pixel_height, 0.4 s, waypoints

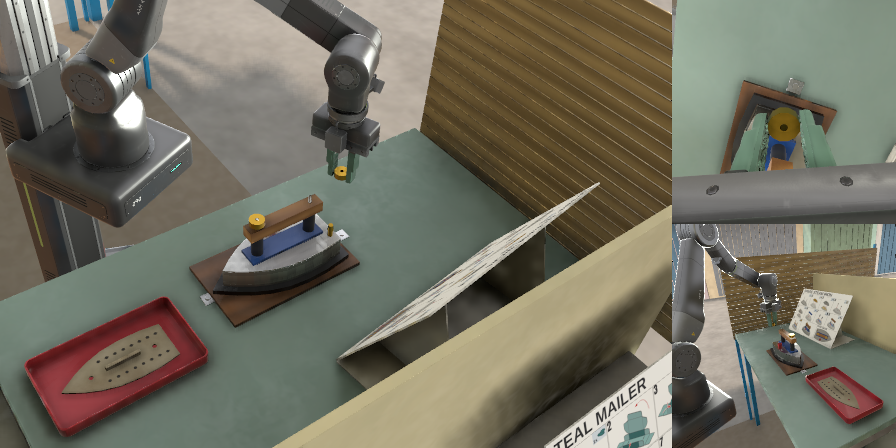R 74 887 1046, 1 100 0, 87 0 -50, 27. Base. Camera 1036, 5 70 71, 100 -7 0

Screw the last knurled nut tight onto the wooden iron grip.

R316173185500428501473
